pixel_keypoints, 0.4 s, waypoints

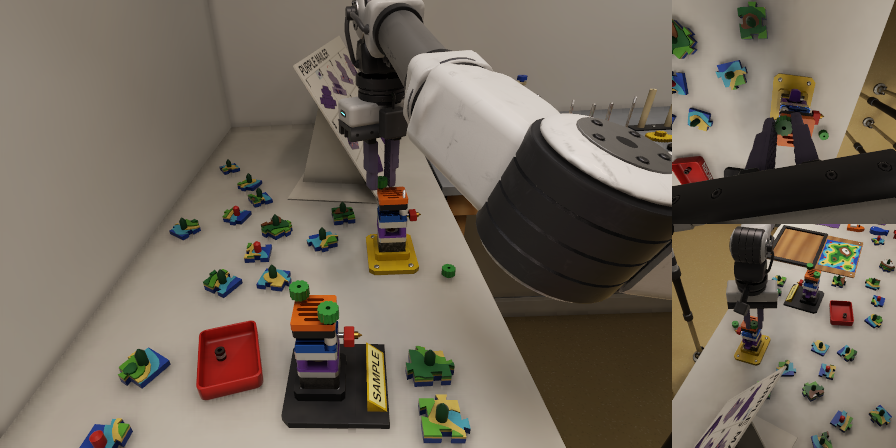R 67 -67 607, 5 85 52, 94 -21 27, 18. Base. Camera 386, -5 -86 -51

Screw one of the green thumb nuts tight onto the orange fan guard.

R545311500538429517549434483 B500500500
